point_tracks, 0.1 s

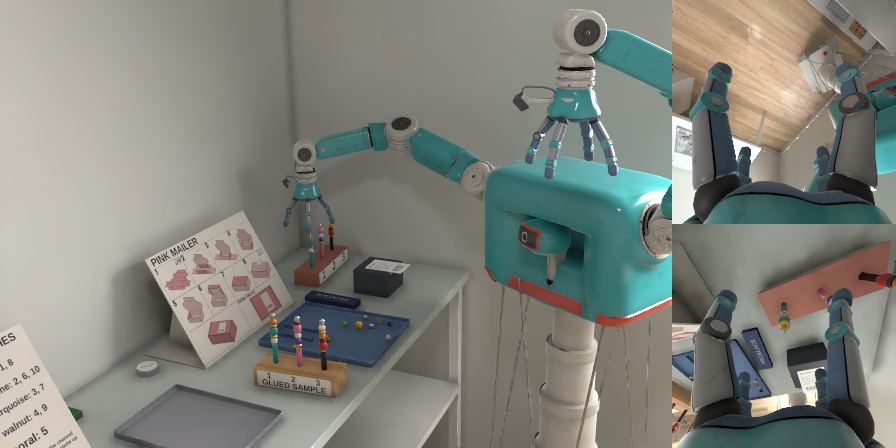R -81 -7 2274, 5 95 32, 100 -6 2, 125, tips 0 -69 125, 71 0 125, 0 69 124, -75 0 122. L 390 -101 1263, 3 95 31, -75 -18 64, 126, tips 0 73 123, 73 0 123, 0 -73 123, -73 0 123. Base. Camera 1713, -4 -95 -31
0: (305.6, 181.9, 2.237)
1: (283.9, 221.8, 2.273)
2: (331.9, 219.2, 2.276)
3: (0.000, -0.069, 0.125)
4: (0.071, 0.000, 0.125)
5: (0.000, 0.069, 0.124)
6: (-0.075, 0.000, 0.122)
10: (573.9, 89.8, 1.225)
11: (529.2, 156.6, 1.309)
12: (612.0, 168.2, 1.216)
13: (0.000, 0.073, 0.123)
14: (0.073, 0.000, 0.123)
15: (0.000, -0.073, 0.123)
16: (-0.073, 0.000, 0.123)
base: (0.000, 0.000, 0.000)

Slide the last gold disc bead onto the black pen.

0: (305.6, 182.0, 2.237)
1: (283.6, 221.9, 2.273)
2: (332.2, 219.2, 2.276)
3: (0.000, -0.073, 0.123)
4: (0.072, 0.000, 0.123)
5: (0.000, 0.073, 0.123)
6: (-0.073, 0.000, 0.124)
